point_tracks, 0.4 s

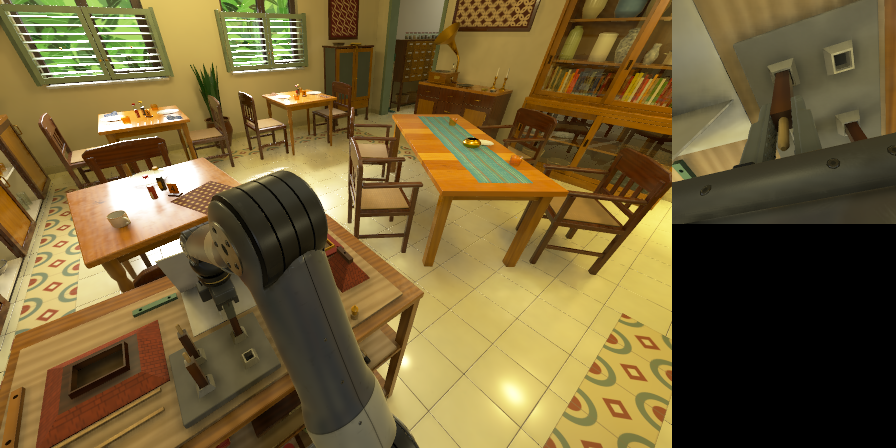R -270 218 669, 0 81 58, 58 47 -66, 17. Base. Camera 719, 0 -81 -59
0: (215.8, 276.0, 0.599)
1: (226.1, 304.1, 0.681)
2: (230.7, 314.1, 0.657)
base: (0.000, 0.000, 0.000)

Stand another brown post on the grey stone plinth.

0: (217.5, 280.2, 0.607)
1: (228.4, 309.7, 0.684)
2: (230.9, 315.2, 0.670)
